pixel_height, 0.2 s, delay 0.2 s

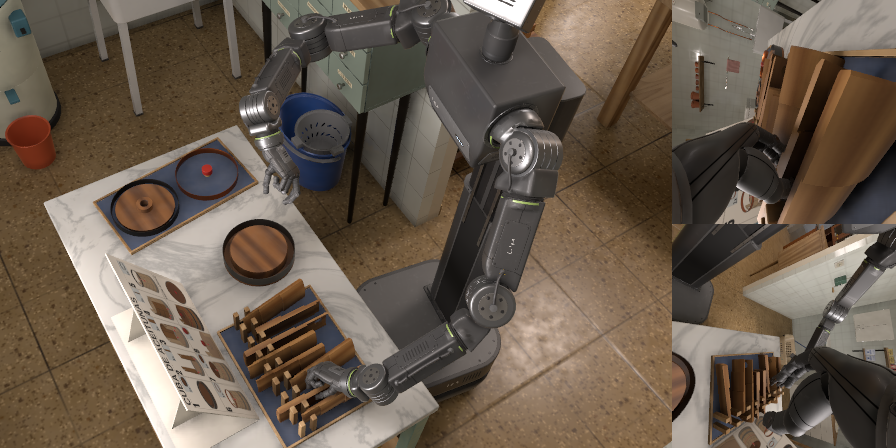R -61 1308 1001, -29 85 -43, 90 9 -42, 38, tips 13 14 105, 20 64 105, 5 65 105, -8 34 55, -18 33 50. L 42 1580 646, -50 83 -25, 52 6 -85, 16, tips 13 -25 105, 20 -54 105, 5 -54 105, -8 -34 55, -18 -32 50. Base. Camera 1637, 5 82 58, 100 -6 0

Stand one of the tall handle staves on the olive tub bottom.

R276193331500500500499t500500500i500500500m500500500r500500500l500500500 L315389058500500500484t500493500i500508500m500508500r500500500l500500500 B500500500
